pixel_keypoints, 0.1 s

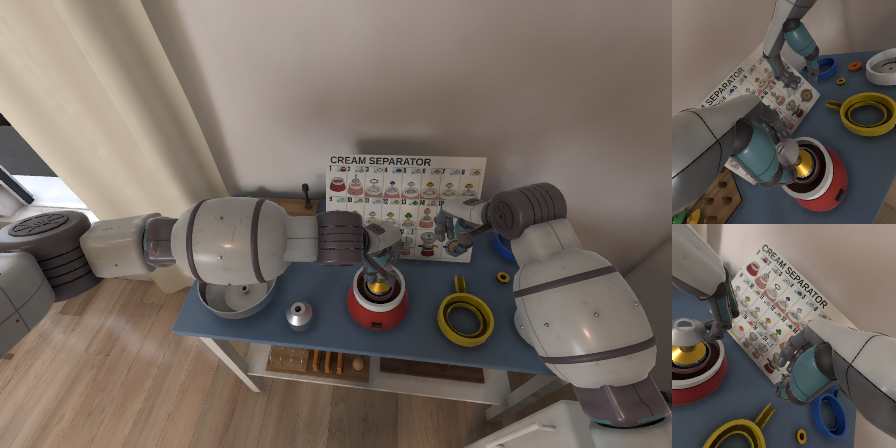R 272 43 762, 6 65 76, -24 -73 64, 26, tips 21 35 153, 34 82 154, 9 81 154. L 103 97 745, 7 63 77, -57 66 -49, 50, tips 21 -22 153, 34 -92 155, 9 -93 155. Base. Camera 810, -6 -65 -76

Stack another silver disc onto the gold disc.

R626473500619539497608512503t500500499i500501500m500501500 L546518507538576511550551502t501497500i500501499m500501500 B500500500
